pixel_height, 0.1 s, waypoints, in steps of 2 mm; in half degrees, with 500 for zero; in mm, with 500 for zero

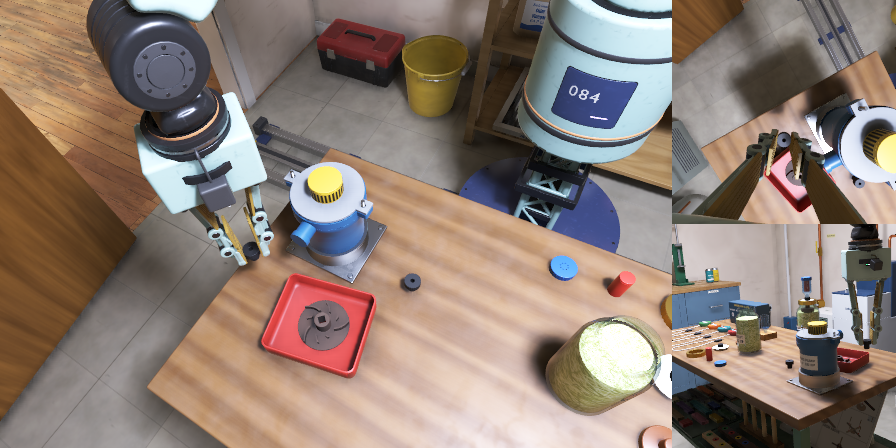R -193 559 346, -1 100 0, 93 1 38, 24. Camera 1481, -9 83 55, 99 11 0

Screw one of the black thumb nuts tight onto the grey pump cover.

R262196486501430499476
